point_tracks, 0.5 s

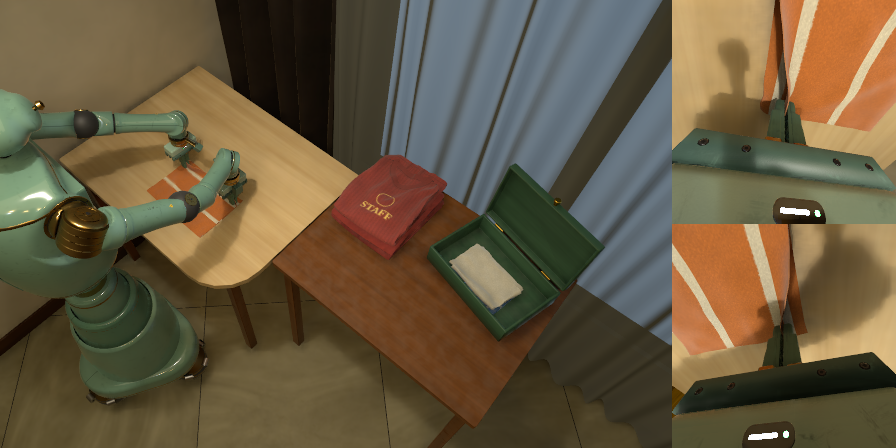R -368 -84 1935, -6 58 81, 65 -59 47, 2. L -563 -225 2019, -6 58 81, -66 59 -47, 2. Base. Camera 1615, 2 -54 -84
0: (228.9, 177.8, 1.838)
1: (229.9, 201.2, 1.930)
2: (234.4, 197.7, 1.941)
10: (178.7, 140.1, 1.922)
11: (182.0, 164.3, 2.014)
12: (186.7, 161.1, 2.024)
base: (0.000, 0.000, 0.000)

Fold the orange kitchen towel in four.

0: (228.8, 177.0, 1.837)
1: (231.1, 199.7, 1.933)
2: (238.5, 193.4, 1.946)
10: (178.6, 139.6, 1.920)
11: (183.1, 163.2, 2.017)
12: (190.4, 157.4, 2.030)
